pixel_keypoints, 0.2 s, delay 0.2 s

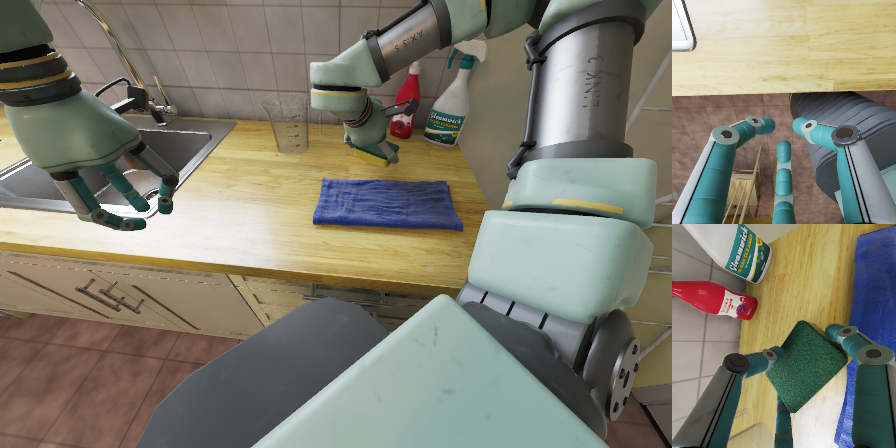R 108 -206 548, 45 0 89, -40 89 20, 70, tips 0 -8 146, 52 30 148, -53 30 148. L -269 -20 317, 0 67 75, 93 -28 25, 24, tips 0 20 146, 17 -10 147, -17 -10 147. Camera 373, 0 -67 -74

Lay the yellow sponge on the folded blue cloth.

R532380392567385392546435402t500500500i498500500m501500500 L237352500i500500500m500500500
